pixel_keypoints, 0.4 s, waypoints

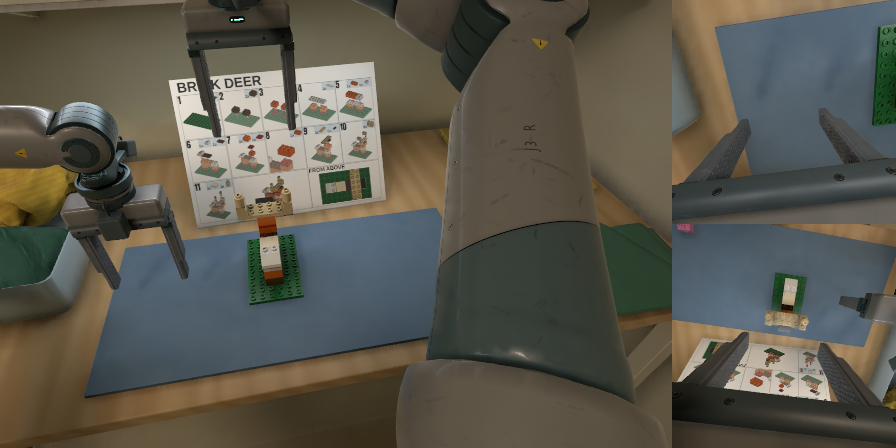R -124 -152 610, 1 74 67, -98 13 -14, 100. L -314 85 678, 1 75 67, 98 -14 15, 100. Camera 585, -1 -74 -67

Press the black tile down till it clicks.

done
